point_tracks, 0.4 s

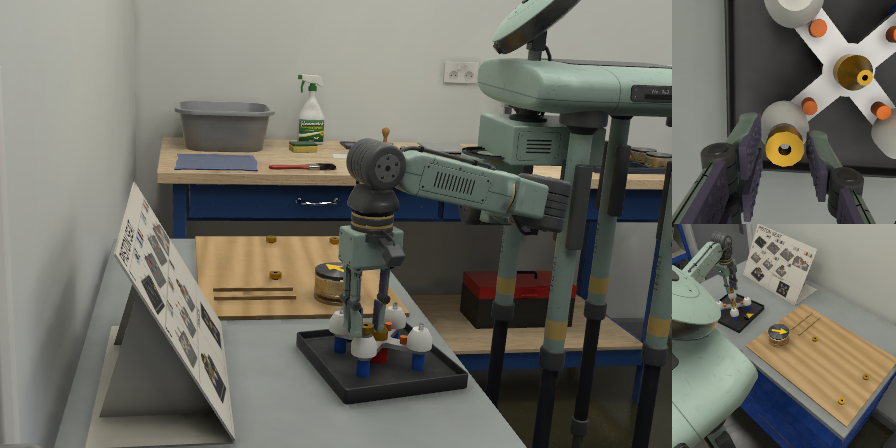R 46 149 1264, -5 97 25, 91 -6 42, 31. Base. Camera 1415, 5 -97 -25
0: (369.6, 244.8, 1.233)
1: (350.0, 321.1, 1.253)
2: (379.3, 317.5, 1.275)
base: (0.000, 0.000, 0.000)

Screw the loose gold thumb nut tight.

0: (369.4, 244.5, 1.234)
1: (361.0, 324.8, 1.240)
2: (368.0, 313.5, 1.288)
